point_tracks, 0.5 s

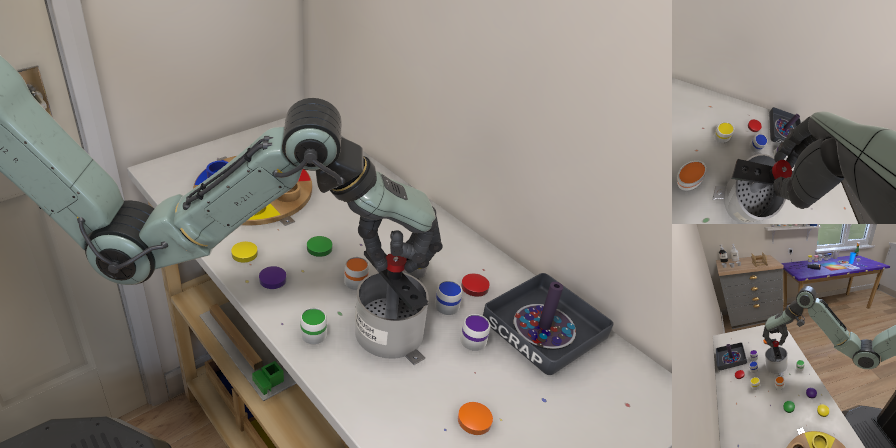R 88 50 976, -1 78 62, 99 -6 10, 21, tips 14 36 148, 31 75 149, 8 78 150, -14 49 72. Base. Camera 796, 2 -79 -61
0: (399.9, 191.3, 0.901)
1: (380.2, 257.6, 0.974)
2: (407.2, 255.9, 0.978)
3: (0.014, 0.036, 0.148)
4: (0.031, 0.075, 0.149)
5: (0.008, 0.078, 0.150)
6: (-0.014, 0.049, 0.072)
base: (0.000, 0.000, 0.000)

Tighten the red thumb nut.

0: (400.1, 191.0, 0.902)
1: (385.5, 254.6, 0.980)
2: (401.7, 259.6, 0.972)
3: (0.027, 0.062, 0.139)
4: (0.028, 0.062, 0.145)
5: (0.008, 0.063, 0.143)
6: (-0.014, 0.051, 0.067)
base: (0.000, 0.000, -0.001)
